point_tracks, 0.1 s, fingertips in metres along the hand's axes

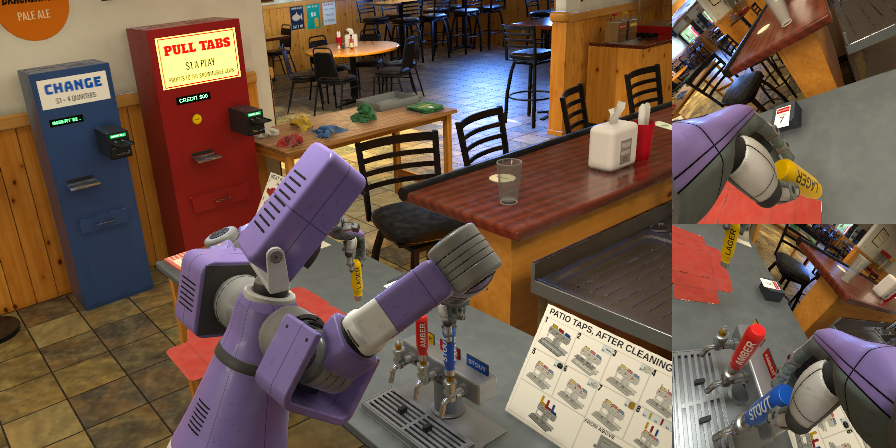R 262 251 1570, 6 93 36, 19 -36 91, 21, tips 15 24 124, 26 60 126, 6 62 125, -10 43 56. L 55 112 1897, 8 93 36, -48 35 -80, 22, tips 14 -27 125, 24 -64 125, 6 -64 125, -10 -43 55. Base. Camera 1143, -8 -93 -37
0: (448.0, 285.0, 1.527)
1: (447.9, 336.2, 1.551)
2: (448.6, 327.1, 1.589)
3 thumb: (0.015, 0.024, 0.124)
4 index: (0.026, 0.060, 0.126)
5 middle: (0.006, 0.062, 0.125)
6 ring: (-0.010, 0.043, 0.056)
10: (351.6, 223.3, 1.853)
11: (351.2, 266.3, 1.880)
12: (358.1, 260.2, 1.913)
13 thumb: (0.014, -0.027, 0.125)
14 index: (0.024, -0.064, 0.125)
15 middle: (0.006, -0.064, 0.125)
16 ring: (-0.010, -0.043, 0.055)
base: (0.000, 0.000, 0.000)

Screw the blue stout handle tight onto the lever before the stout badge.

0: (448.8, 285.3, 1.525)
1: (447.4, 334.6, 1.557)
2: (450.3, 329.0, 1.580)
3 thumb: (0.019, 0.044, 0.119)
4 index: (0.022, 0.047, 0.122)
5 middle: (0.006, 0.053, 0.121)
10: (351.9, 223.3, 1.852)
11: (352.7, 265.2, 1.885)
12: (357.2, 261.3, 1.907)
13 thumb: (0.015, -0.049, 0.118)
14 index: (0.022, -0.054, 0.122)
15 middle: (0.006, -0.053, 0.120)
